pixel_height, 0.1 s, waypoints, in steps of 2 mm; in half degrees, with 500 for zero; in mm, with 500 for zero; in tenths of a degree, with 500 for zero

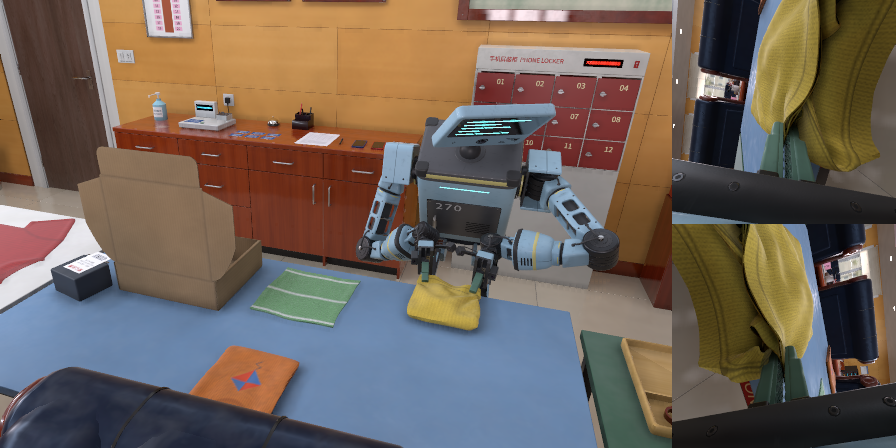R 282 752 1259, -15 30 -94, -10 -95 -28, 5. L 417 756 1206, -47 28 -84, 10 96 27, 4. Base. Camera 1536, 0 41 91, 100 -1 0

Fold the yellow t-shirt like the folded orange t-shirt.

R425275397495500502495 L473285396492500503496 B500500500
